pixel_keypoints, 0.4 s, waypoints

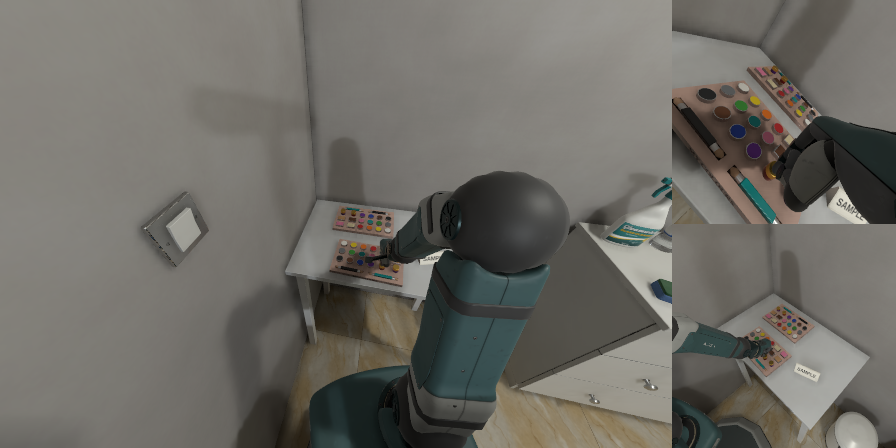R 168 138 796, 0 74 68, 8 -68 73, 0, tips 21 44 80, 18 44 121, 7 43 75. Base. Camera 687, 0 -73 -68

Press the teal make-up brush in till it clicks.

R553536463548573468548566468t500500501i498506504m500500500 B500500500
